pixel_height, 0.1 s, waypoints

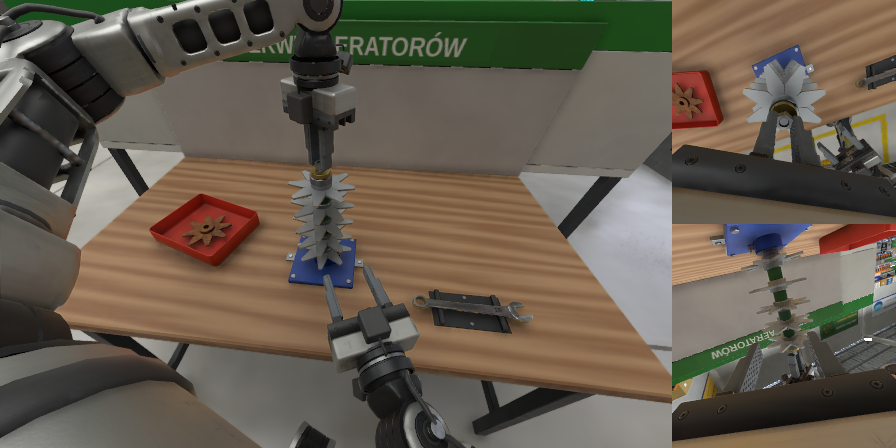R 21 342 235, -28 0 96, -96 0 -28, 57. L -28 217 397, 0 100 0, 74 0 -67, 18. Base. Head 27 43. Camera 498, 0 68 73, 100 0 0

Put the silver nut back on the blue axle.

R348278157500499499500 L319159281500499500510 B500500500 E498498
